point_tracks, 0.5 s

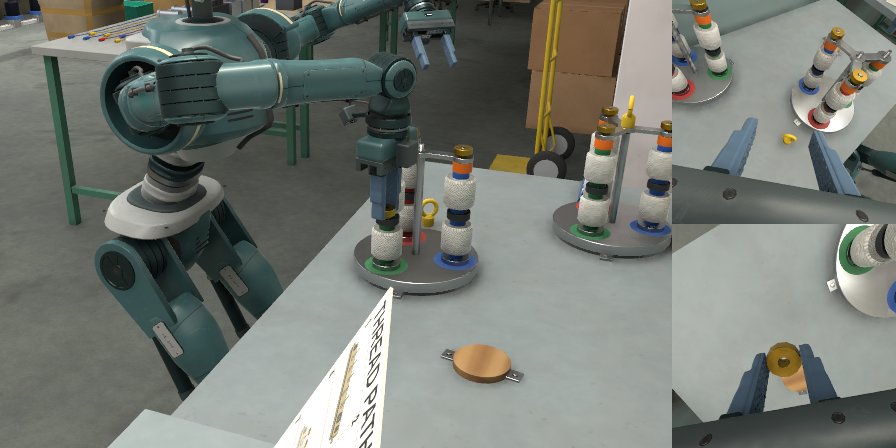R 78 -26 1198, -1 91 40, 55 -33 77, 33. L 222 -350 1645, 24 90 -36, -95 13 -30, 55. Base. Camera 698, 0 -91 -41
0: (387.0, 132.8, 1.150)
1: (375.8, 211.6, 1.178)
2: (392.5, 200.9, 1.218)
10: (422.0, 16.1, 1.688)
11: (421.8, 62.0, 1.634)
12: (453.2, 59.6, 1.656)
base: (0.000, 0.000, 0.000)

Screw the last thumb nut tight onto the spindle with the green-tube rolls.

0: (390.8, 79.8, 1.229)
1: (389.7, 152.5, 1.269)
2: (386.8, 148.7, 1.287)
10: (422.0, 15.9, 1.688)
11: (421.8, 61.8, 1.634)
12: (453.2, 59.4, 1.656)
